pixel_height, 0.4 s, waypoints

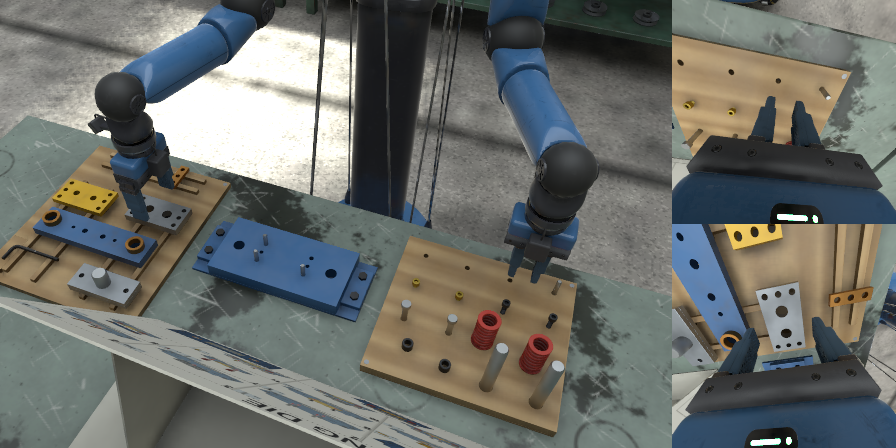R -325 789 749, 0 100 0, 36 0 93, 75. L 315 781 584, -1 100 -1, 94 1 -35, 25. Base. Camera 842, 1 75 66, 100 -1 0

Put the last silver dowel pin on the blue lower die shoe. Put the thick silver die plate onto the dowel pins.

R153199047500500500500 L564271061500500499500 B500500500
